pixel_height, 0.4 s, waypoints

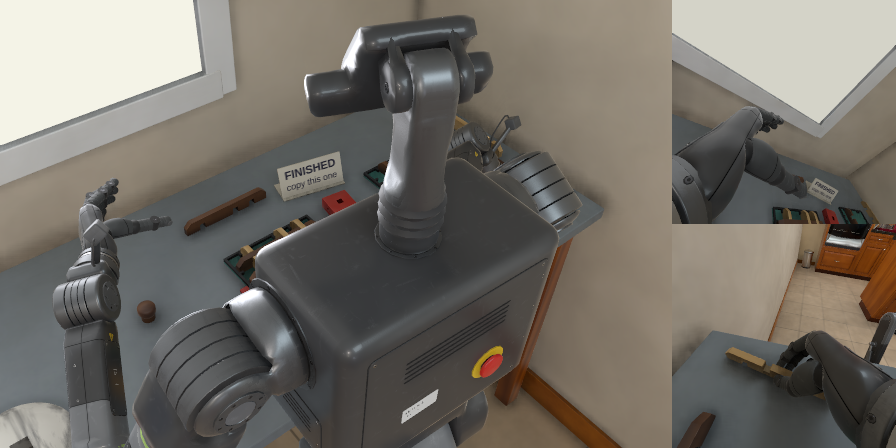R 426 1032 1112, 42 87 26, 52 0 -85, 7, tips 15 37 125, 21 59 124, 4 59 124, -10 40 66, -21 39 60. L -306 780 853, 53 22 82, 81 13 -57, 96, tips 15 12 123, 21 -106 124, 4 -106 125, -13 -107 122, -28 -104 102. Base. Camera 1057, 1 69 72, 100 -2 0

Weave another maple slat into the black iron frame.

R531195077500500500493t499515495i499493497m500495497r500500500l500500500 L136203278500500500500 B500500500
